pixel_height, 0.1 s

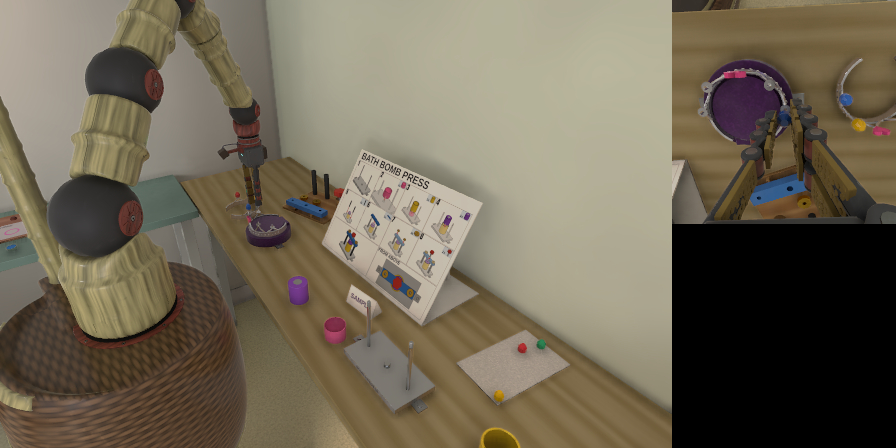R -269 576 1175, -1 100 0, -51 -1 86, 16. Base. Camera 687, -2 50 87, 100 3 0

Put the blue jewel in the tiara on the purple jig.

R256201097500500500485 B500500500
